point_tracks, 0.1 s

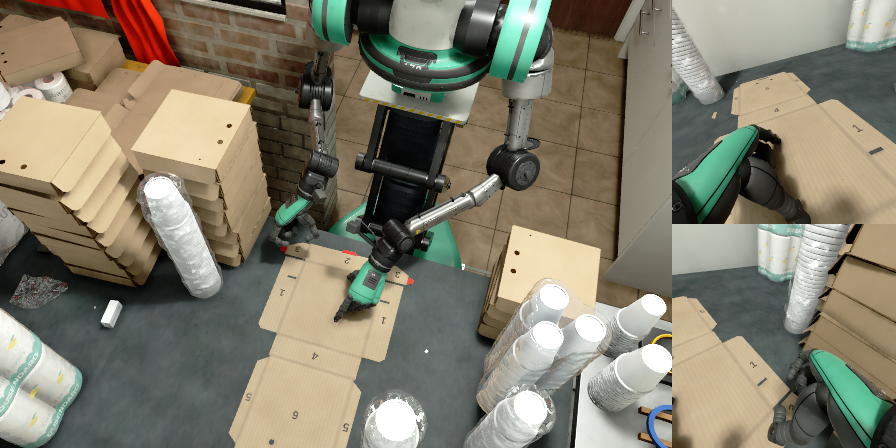R -94 52 1308, 20 82 54, -97 22 3, 24, tips 16 20 106, 17 74 108, 6 44 74, -10 40 66, -22 39 60. L 20 181 1298, -40 40 82, 29 -80 53, 72, tips 16 13 123, 15 -106 124, 6 -43 74, -10 -40 66, -21 -39 60. Base. Camera 1192, -2 -55 -83
0: (285.2, 203.3, 1.243)
1: (305.8, 241.8, 1.307)
2: (288.7, 245.6, 1.309)
3: (0.016, 0.020, 0.106)
4: (0.017, 0.074, 0.108)
5: (0.006, 0.044, 0.074)
6: (-0.010, 0.040, 0.066)
7: (-0.022, 0.039, 0.060)
10: (365.0, 281.3, 1.199)
11: (348.2, 280.4, 1.322)
12: (337.8, 312.9, 1.273)
13: (0.016, 0.013, 0.123)
14: (0.015, -0.106, 0.124)
15: (0.006, -0.043, 0.074)
16: (-0.010, -0.040, 0.066)
17: (-0.021, -0.039, 0.060)
base: (0.000, 0.000, 0.000)

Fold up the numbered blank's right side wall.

0: (284.8, 203.7, 1.243)
1: (305.5, 242.2, 1.307)
2: (288.4, 246.0, 1.309)
4: (0.016, 0.074, 0.107)
7: (-0.021, 0.040, 0.060)
10: (368.0, 280.1, 1.210)
11: (351.4, 279.2, 1.333)
12: (341.5, 310.6, 1.286)
13: (0.013, 0.011, 0.124)
14: (0.014, -0.104, 0.124)
15: (0.006, -0.044, 0.075)
